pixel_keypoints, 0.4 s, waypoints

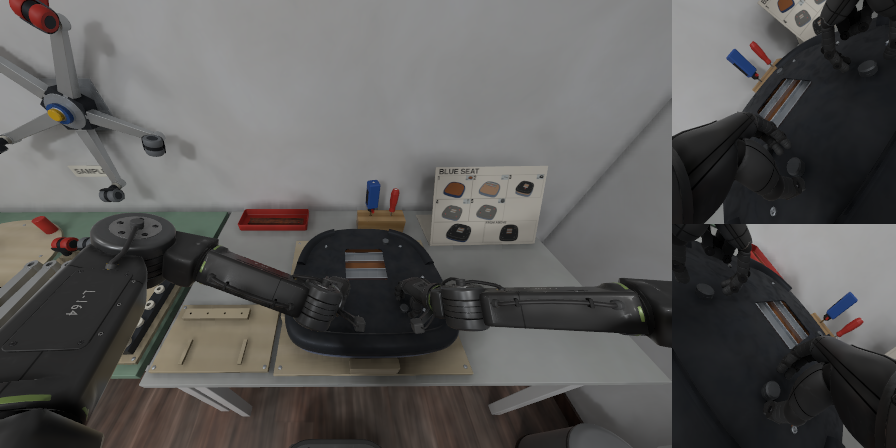R 179 207 575, -1 72 69, -31 -66 68, 37, tips 13 15 104, 20 64 105, 5 64 105, -8 33 56, -18 32 50. L 11 205 576, 1 72 69, -31 66 -68, 37, tips 13 -15 105, 20 -64 105, 5 -65 105, -8 -34 55, -17 -33 50. Base. Head 0 42. Camera 1443, 0 -74 -67

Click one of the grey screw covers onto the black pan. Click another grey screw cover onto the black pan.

R579585514574640508561606516t500500500i500500500m500500500r500500500l500500500 L503583515499638510507604517t500500501i500500500m500500500r500500500l499500500 B500500500
